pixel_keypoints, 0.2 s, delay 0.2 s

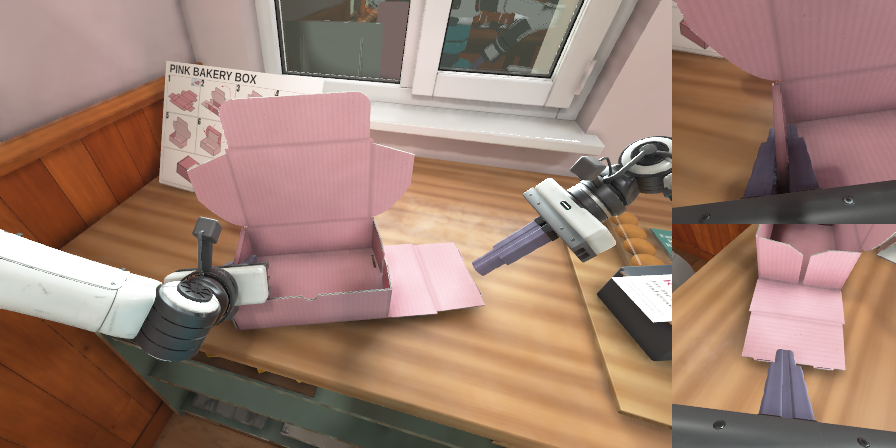R 255 73 529, -67 59 45, -7 -66 75, 0. L -164 72 562, -3 -9 100, 100 -8 2, 9. Base. Camera 454, 0 -75 -66

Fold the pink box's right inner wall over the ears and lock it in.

R713502503649570506644557506 L380581489414551489403554493 B500500500
